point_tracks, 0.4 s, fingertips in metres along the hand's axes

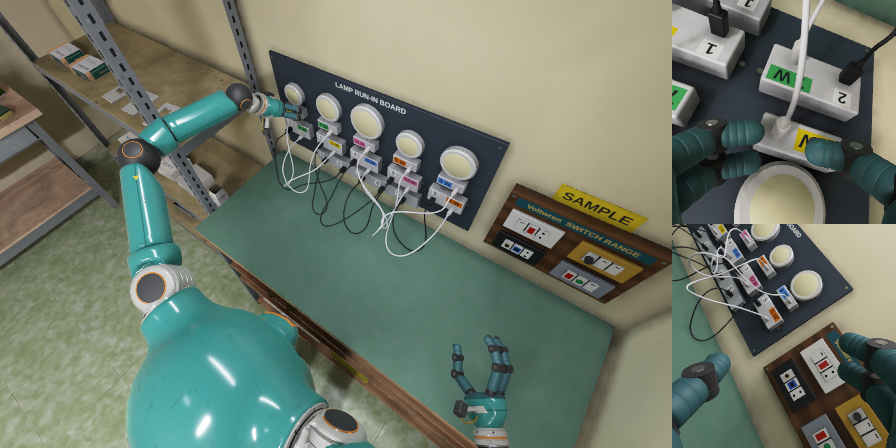R 295 263 720, 1 -87 49, 46 -43 -78, 79, tips 0 -48 146, 12 47 147, -12 48 147. L -147 -360 1118, 49 -7 87, -86 -20 47, 27, tips 0 22 129, 12 -20 130, -12 -22 131. Base. Camera 1024, -7 -55 -83
0: (485.2, 411.1, 0.661)
1: (456.3, 349.9, 0.758)
2: (492.5, 343.0, 0.682)
3 thumb: (0.000, -0.048, 0.146)
4 index: (0.012, 0.047, 0.147)
5 middle: (-0.012, 0.048, 0.147)
10: (266.4, 105.9, 1.014)
11: (285.1, 113.9, 1.129)
12: (296.3, 114.6, 1.107)
13 thumb: (0.000, 0.022, 0.129)
14 index: (0.012, -0.020, 0.130)
15 middle: (-0.012, -0.022, 0.131)
base: (0.000, 0.000, 0.000)

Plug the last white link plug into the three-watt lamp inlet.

0: (485.1, 411.2, 0.661)
1: (456.1, 350.0, 0.758)
2: (492.6, 343.0, 0.681)
4 index: (0.012, 0.048, 0.147)
5 middle: (-0.012, 0.047, 0.146)
10: (248.7, 103.8, 0.958)
11: (270.3, 112.7, 1.073)
12: (281.9, 113.4, 1.051)
13 thumb: (0.000, 0.022, 0.130)
15 middle: (-0.012, -0.021, 0.131)
